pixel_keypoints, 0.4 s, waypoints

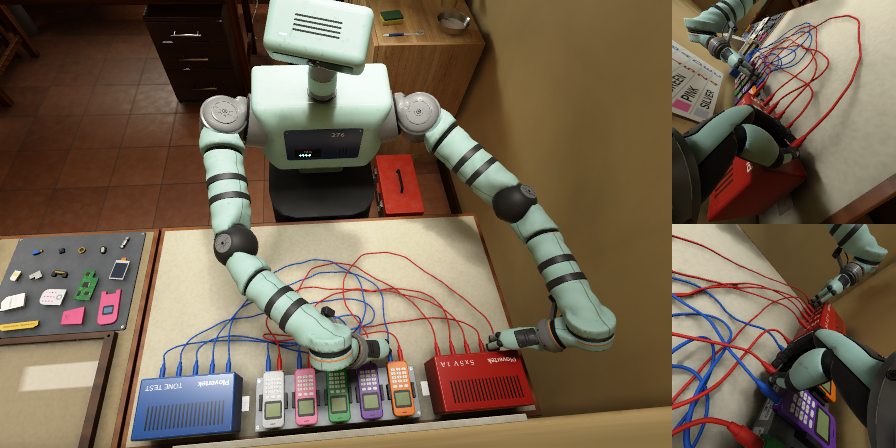R 79 291 805, -4 51 86, 100 -5 7, 4, tips 14 30 105, 20 47 105, 6 47 105. L 372 278 826, -4 51 86, 99 -7 9, 5, tips 15 -31 104, 20 -48 106, 6 -49 106. Base. Camera 892, 4 -51 -86

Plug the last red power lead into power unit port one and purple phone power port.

R541677500530695500538694499t500515495i498493497m498490495 L685662500664680500656682501t500485494i498510496m499507497 B500500500
